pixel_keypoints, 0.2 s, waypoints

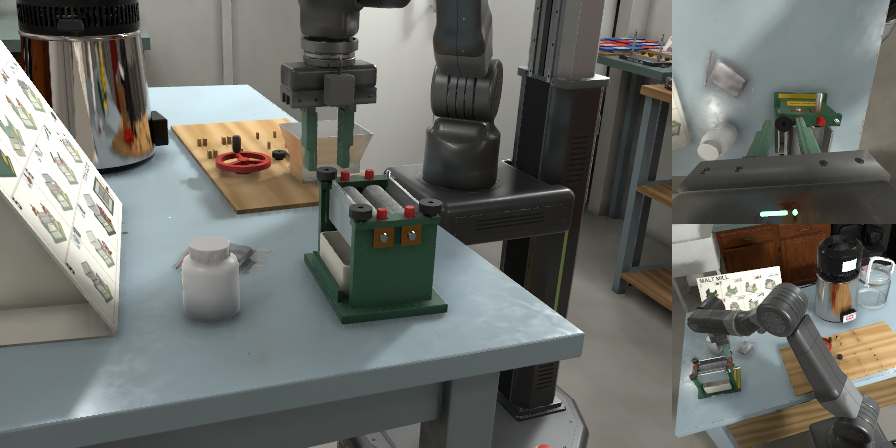R -11 -83 973, -2 93 36, 93 -12 36, 34. Base. Camera 1256, 3 -93 -36

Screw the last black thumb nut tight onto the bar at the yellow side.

R489241516469383515506378515 B500500500
